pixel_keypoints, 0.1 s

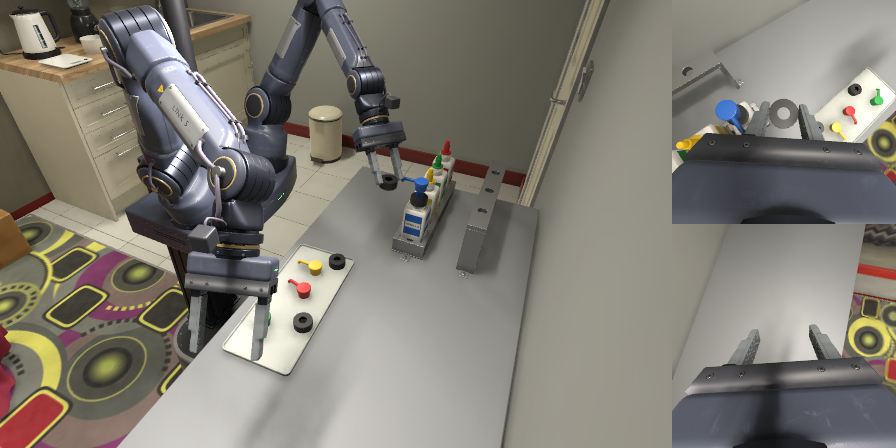R -144 161 534, -9 100 0, -99 -9 10, 72. L 121 -108 929, 24 97 -2, -93 22 -30, 41. Base. Camera 722, 0 -79 -62

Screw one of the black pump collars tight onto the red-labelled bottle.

R399545500 L548340529557415534573407536 B500500500
